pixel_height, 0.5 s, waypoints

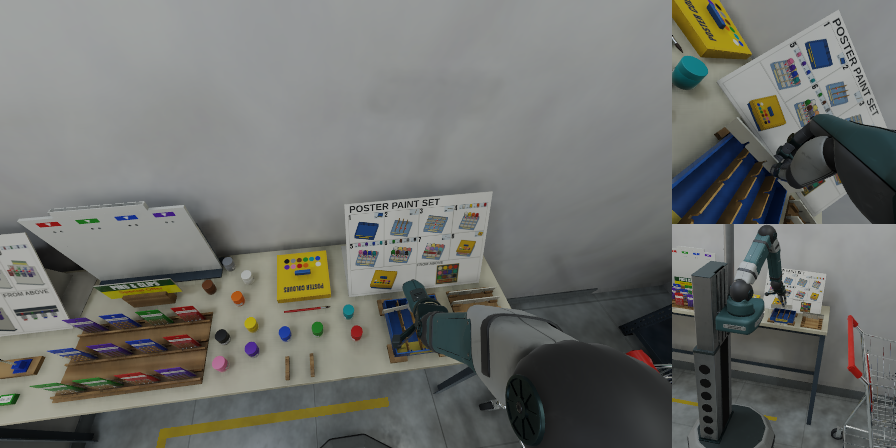R 215 741 310, 25 96 13, -17 -9 98, 0, tips 16 41 124, 22 52 125, 5 54 124. Base. Head 83 52. Camera 825, 0 78 62, 100 0 0

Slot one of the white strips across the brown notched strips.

R416303080499503502501t502516493i498487495m500495497 B500500500
